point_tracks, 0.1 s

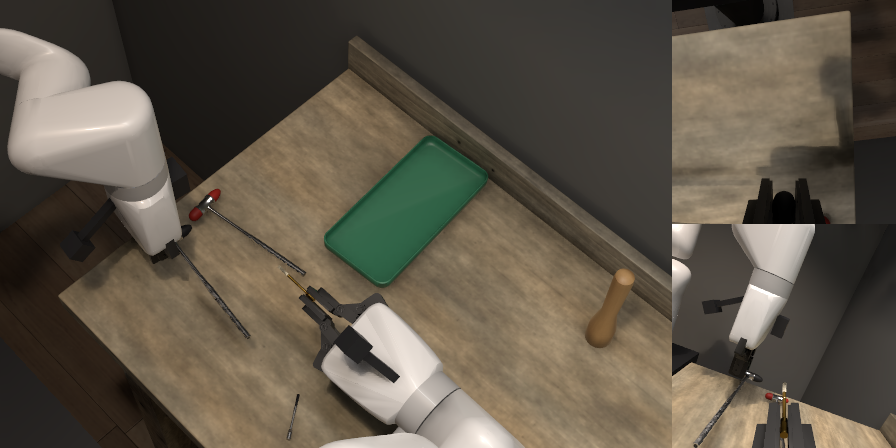R -15 94 1263, -70 -62 35, 66 -75 0, 5. L -227 20 1400, 1 52 86, -60 -68 42, 15. Camera 2136, 0 -52 -85
0: (398.2, 377.9, 1.221)
1: (314.3, 314.9, 1.263)
2: (328.8, 298.6, 1.263)
10: (138.4, 187.1, 1.297)
11: (146.3, 229.9, 1.407)
12: (161.2, 248.9, 1.393)

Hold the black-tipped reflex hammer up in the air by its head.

0: (398.1, 377.8, 1.221)
1: (315.6, 313.3, 1.263)
2: (327.4, 300.0, 1.263)
10: (137.8, 147.4, 1.268)
11: (147.9, 198.9, 1.374)
12: (157.6, 209.3, 1.367)
